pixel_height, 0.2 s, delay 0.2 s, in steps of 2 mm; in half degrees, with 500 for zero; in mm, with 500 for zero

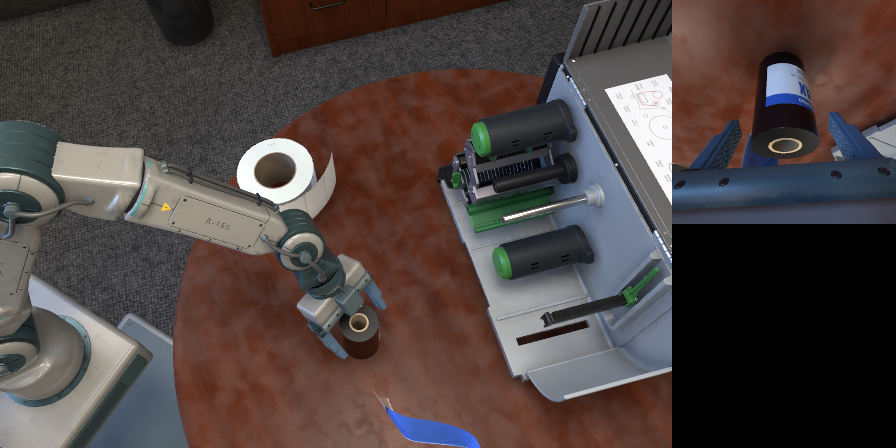R -31 961 303, 36 88 -30, 63 0 78, 94. Camera 1793, -6 89 46, 100 7 0

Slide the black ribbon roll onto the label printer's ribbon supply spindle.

R359326416500500500460
